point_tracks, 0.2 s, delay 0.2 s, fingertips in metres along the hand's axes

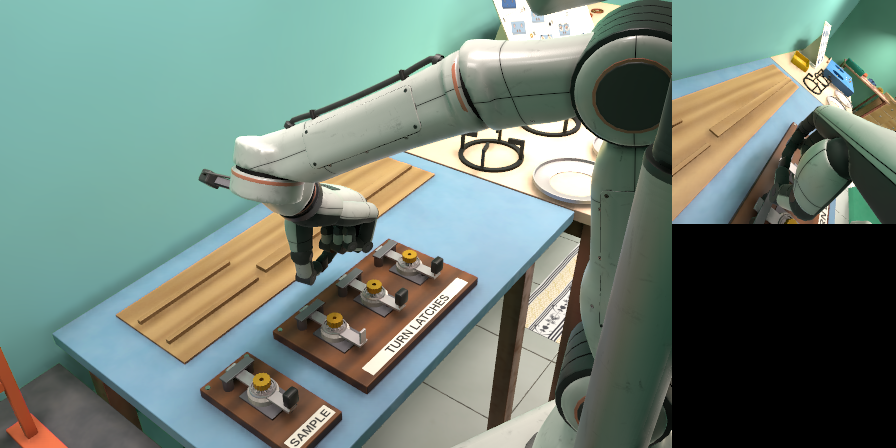R -18 70 1062, 4 81 58, 52 -51 68, 5, tips 25 48 154, 25 84 156, 9 64 89, -15 61 79, -31 60 72. Base. Camera 736, -4 -82 -57
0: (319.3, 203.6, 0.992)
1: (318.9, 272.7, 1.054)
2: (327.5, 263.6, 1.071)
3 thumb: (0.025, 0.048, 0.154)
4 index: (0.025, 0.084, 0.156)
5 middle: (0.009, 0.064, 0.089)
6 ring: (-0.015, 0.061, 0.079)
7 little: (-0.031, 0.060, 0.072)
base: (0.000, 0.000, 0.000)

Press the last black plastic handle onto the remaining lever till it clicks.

0: (345.9, 231.7, 0.925)
1: (344.3, 303.0, 0.987)
2: (352.8, 295.5, 1.000)
3 thumb: (0.026, 0.054, 0.151)
4 index: (0.027, 0.078, 0.153)
5 middle: (0.009, 0.063, 0.089)
7 little: (-0.031, 0.060, 0.073)
